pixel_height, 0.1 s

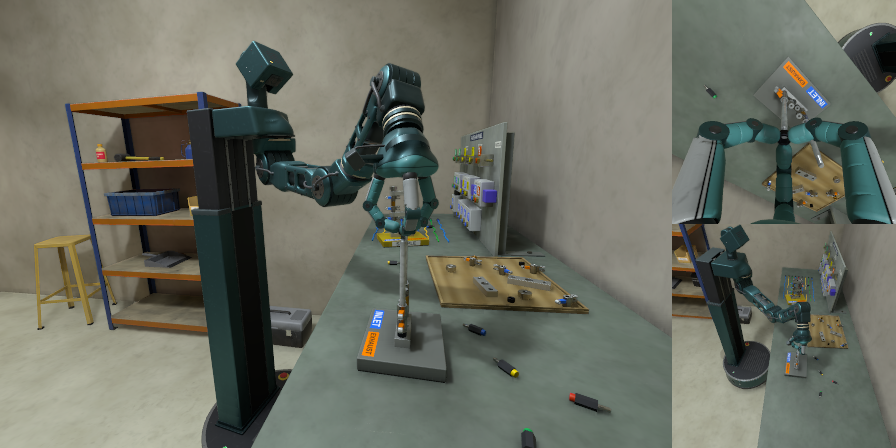R 104 123 493, 0 100 0, 0 0 100, 12, tips 0 -14 136, 12 7 136, -12 7 136. Base. Camera 342, -1 20 98, 100 3 0

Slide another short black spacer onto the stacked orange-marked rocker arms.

R403239210500500500496t500501499i499498499m502498499 B500500500
